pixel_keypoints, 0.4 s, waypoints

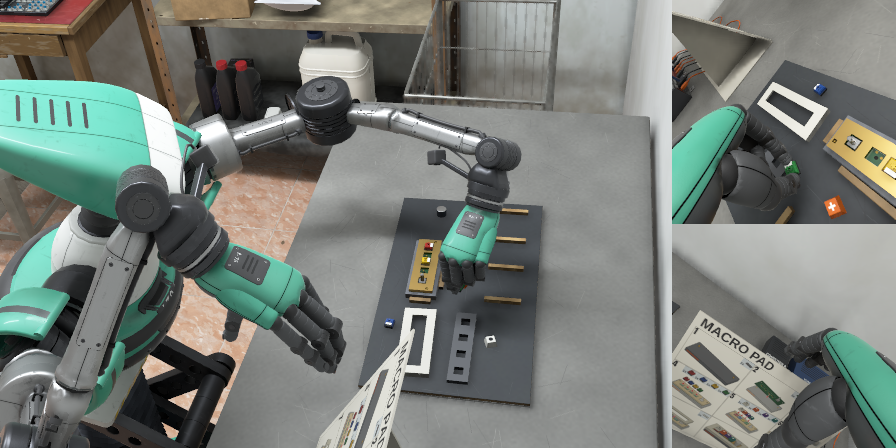R -57 122 933, 10 75 65, 97 9 -25, 96, tips 15 -12 123, 21 106 124, 4 106 125, -13 107 122, -28 104 102. L 201 95 1433, 10 76 64, 56 -58 59, 2, tips 15 -35 124, 16 -59 126, 7 -44 66, -10 -41 59, -22 -41 53. Base. Camera 1077, -10 -76 -65

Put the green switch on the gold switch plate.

R429545500 L608481507608558507610568507t501493498i501507498m500500500r500500500l501500500 B500500500
